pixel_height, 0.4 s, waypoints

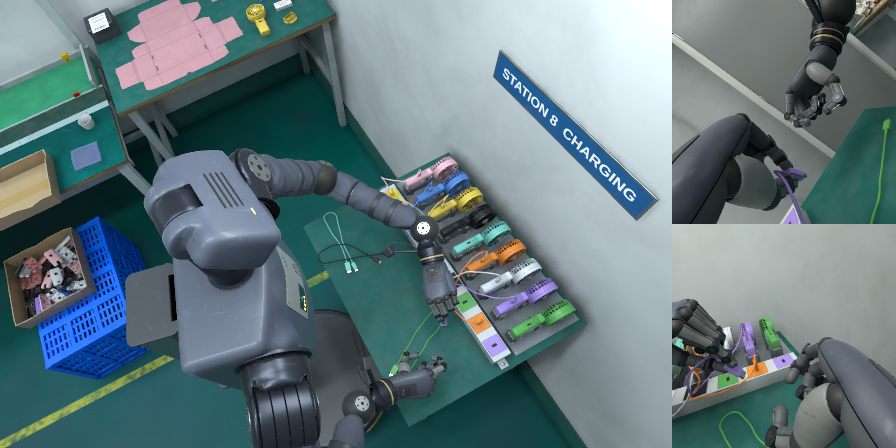R 72 1111 192, 32 64 70, 95 -24 -22, 15, tips 17 26 106, 17 68 108, 6 43 74, -10 41 66, -21 39 60. L 119 1094 281, 26 79 -56, 7 56 82, 0, tips 15 -39 124, 16 -57 125, 7 -45 63, -10 -43 56, -22 -42 51. Base. Camera 1224, -12 88 45, 99 14 0

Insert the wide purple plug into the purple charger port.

R425353112500500500501t500500500i500500500m500500500r500500500l500500500 L476330125540465519501t501487495i502513495m500500500r500500500l500500500 B500500500
